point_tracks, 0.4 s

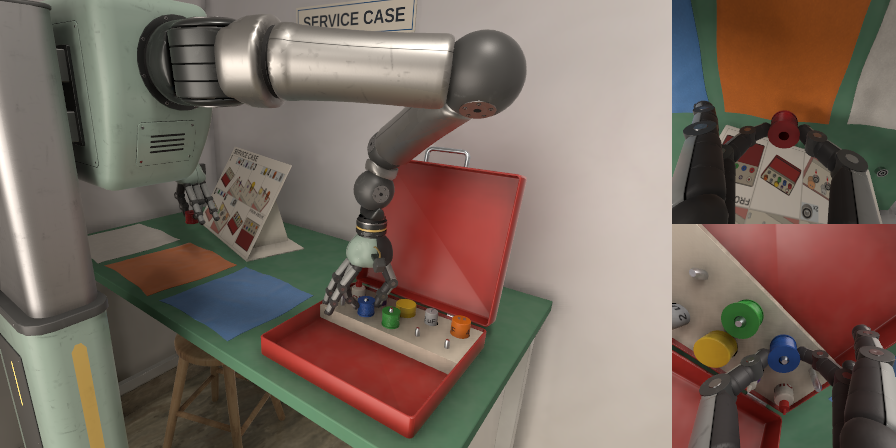R 62 158 857, -4 95 30, -98 2 -20, 27, tips 0 -24 144, 23 82 144, 0 21 146, -23 78 145. L -406 -33 1169, -3 95 31, -78 -21 58, 27, tips 0 24 145, 23 -84 143, 0 -21 146, -23 -84 143. Base. Camera 481, 2 -95 -31
0: (369.2, 245.1, 0.820)
1: (376.5, 299.2, 0.862)
2: (354.3, 300.6, 0.852)
3: (0.000, -0.024, 0.144)
4: (0.023, 0.082, 0.144)
5: (0.000, 0.021, 0.146)
6: (-0.023, 0.078, 0.145)
10: (186.5, 168.9, 1.132)
11: (185.2, 209.7, 1.183)
12: (195.0, 213.0, 1.155)
13: (0.000, 0.024, 0.145)
14: (0.023, -0.084, 0.143)
15: (0.000, -0.021, 0.146)
16: (-0.023, -0.084, 0.143)
base: (0.000, 0.000, 0.000)

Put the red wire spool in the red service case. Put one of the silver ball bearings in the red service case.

0: (368.7, 246.2, 0.821)
1: (372.6, 300.3, 0.861)
2: (357.3, 301.2, 0.854)
3: (0.000, -0.020, 0.143)
5: (0.000, 0.014, 0.144)
10: (186.4, 168.8, 1.132)
11: (186.6, 210.2, 1.178)
12: (193.5, 212.4, 1.159)
13: (0.000, 0.016, 0.143)
14: (0.023, -0.089, 0.140)
15: (0.000, -0.010, 0.143)
16: (-0.023, -0.089, 0.140)
